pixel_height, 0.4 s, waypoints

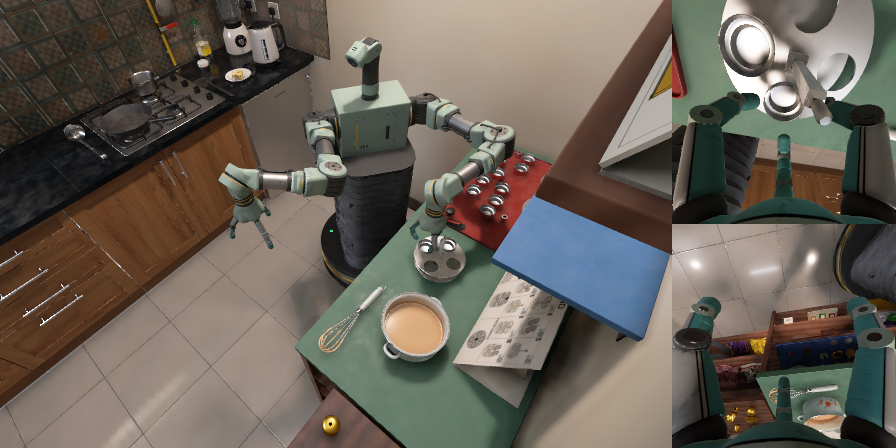R -321 881 708, 0 100 0, 98 0 18, 142, tips 0 -82 147, 71 41 147, -71 41 147. L 259 980 715, 0 100 0, 6 0 -100, 63, tips 0 39 146, 34 -19 146, -34 -20 147. Base. Camera 1069, -5 77 63, 100 6 0

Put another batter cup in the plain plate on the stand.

R256230188 L435218188501504500506t500503500i503498500m497498500 B500500500
